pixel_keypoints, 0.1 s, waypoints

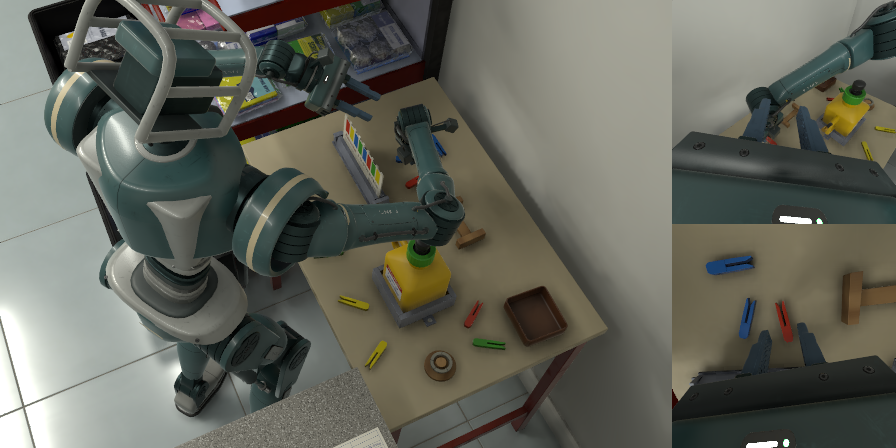R 197 -136 1874, 14 41 90, 53 74 -42, 36. L 68 -239 1603, 89 41 22, -37 91 -20, 36. Base. Camera 1596, 1 -52 -86

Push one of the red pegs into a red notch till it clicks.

R581387520577412519590436519 L480283500527341500537305500 B500500500
